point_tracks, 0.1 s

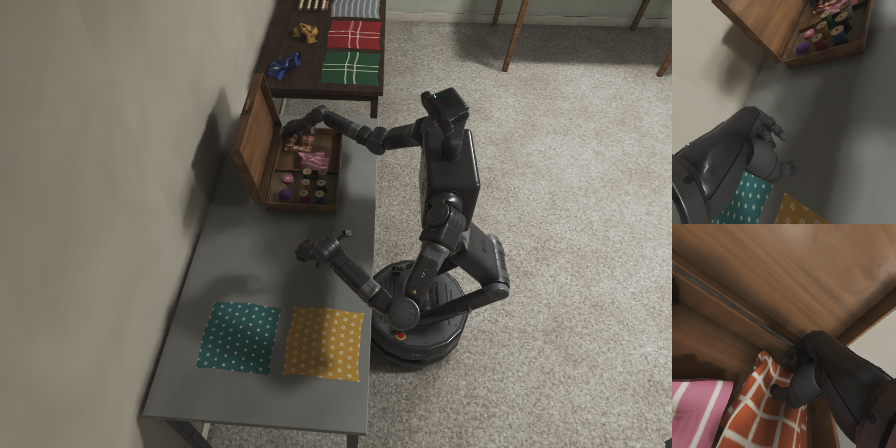R -216 -394 2240, -21 59 78, -97 -24 -8, 23, tips 15 20 124, 15 74 125, 6 43 74, -10 40 66, -21 39 60. L -83 131 1665, 1 62 78, 66 59 -47, 22, tips 15 -21 125, 15 -72 126, 7 -44 74, -10 -40 66, -21 -39 59. Base. Camera 2336, -2 -62 -78
0: (293.5, 121.7, 2.147)
1: (294.2, 142.0, 2.241)
2: (285.5, 139.7, 2.238)
3: (0.015, 0.020, 0.124)
4: (0.015, 0.074, 0.125)
5: (0.006, 0.043, 0.074)
6: (-0.010, 0.040, 0.066)
7: (-0.021, 0.039, 0.060)
10: (309.8, 239.6, 1.571)
11: (315.4, 263.3, 1.655)
12: (307.9, 256.0, 1.675)
13: (0.015, -0.021, 0.125)
14: (0.015, -0.072, 0.126)
15: (0.007, -0.044, 0.074)
16: (-0.010, -0.040, 0.066)
17: (-0.021, -0.039, 0.059)
base: (0.000, 0.000, 0.000)

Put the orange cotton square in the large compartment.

0: (293.7, 122.3, 2.149)
1: (293.1, 142.4, 2.244)
2: (284.5, 139.8, 2.239)
3: (0.015, 0.021, 0.124)
5: (0.006, 0.044, 0.074)
10: (309.7, 239.6, 1.571)
11: (315.2, 263.3, 1.655)
12: (307.8, 256.0, 1.675)
